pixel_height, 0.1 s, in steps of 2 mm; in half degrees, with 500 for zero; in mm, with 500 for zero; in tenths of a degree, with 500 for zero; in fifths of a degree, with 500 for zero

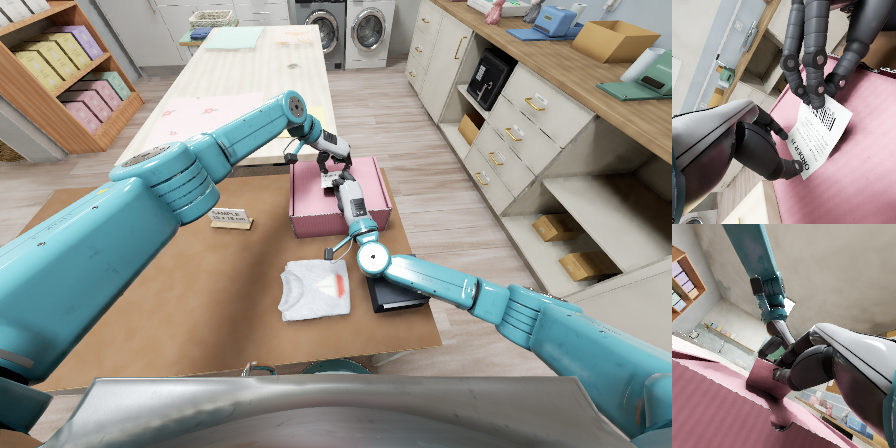R 3 417 420, -32 43 84, 1 -89 46, 0, tips 15 43 123, 21 53 126, 4 55 126. L -2 440 509, -1 98 21, -99 2 -10, 24, tips 15 -19 124, 15 -74 126, 6 -43 74. Base. Head 0 54. Camera 1364, 0 81 58, 100 0 0

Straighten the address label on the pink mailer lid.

R336185473t501505498i500496498m500498499 L334169462500500500500t500500500m500500500
